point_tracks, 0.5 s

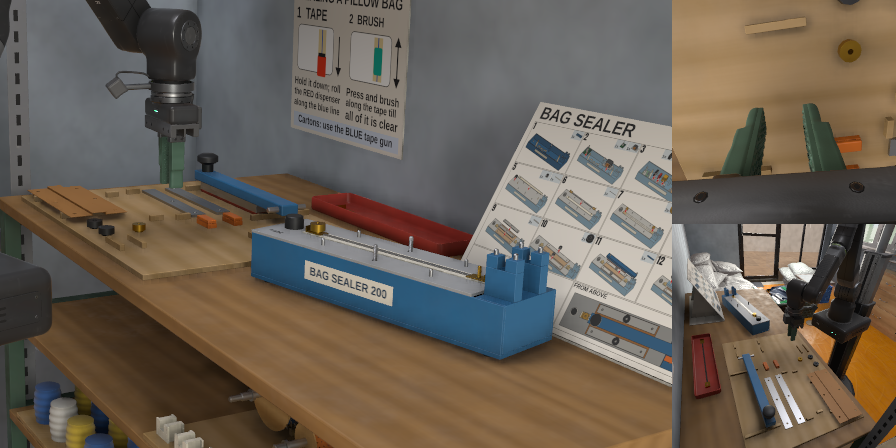R -258 -72 1734, -4 97 24, -50 -22 84, 28. Base. Camera 461, 4 -97 -24
0: (170.5, 100.8, 1.705)
1: (176.1, 180.0, 1.714)
2: (164.7, 174.3, 1.754)
base: (0.000, 0.000, 0.000)

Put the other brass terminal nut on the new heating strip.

0: (138.7, 117.4, 1.757)
1: (149.4, 193.5, 1.773)
2: (128.2, 188.8, 1.799)
